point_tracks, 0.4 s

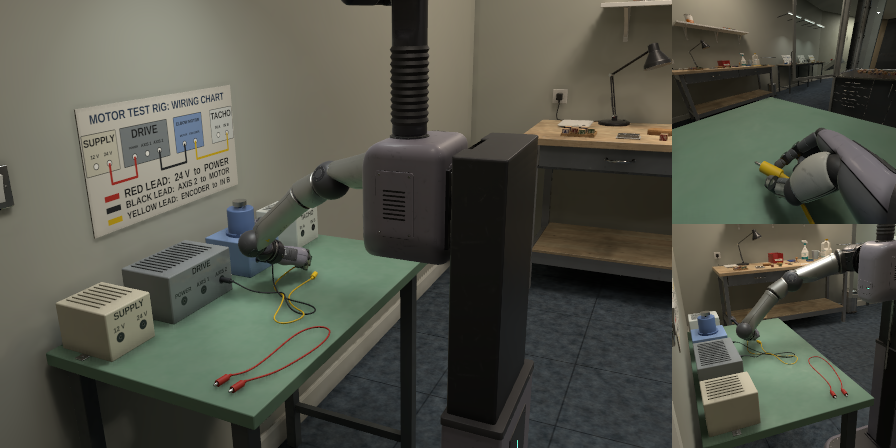R -94 107 1769, 14 38 92, 99 1 -15, 4, tips 12 27 104, 13 51 105, 6 37 56, -9 35 50. Base. Camera 660, -3 -95 -30
0: (292.8, 246.4, 1.659)
1: (297.0, 261.2, 1.771)
2: (305.5, 261.3, 1.767)
3: (0.012, 0.027, 0.104)
4: (0.013, 0.051, 0.105)
5: (0.006, 0.037, 0.056)
6: (-0.009, 0.035, 0.050)
base: (0.000, 0.000, 0.000)

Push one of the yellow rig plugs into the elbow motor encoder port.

0: (289.9, 229.4, 1.676)
1: (282.0, 246.2, 1.782)
2: (289.0, 245.4, 1.786)
3: (0.013, 0.031, 0.103)
4: (0.013, 0.047, 0.104)
base: (0.000, 0.000, 0.001)
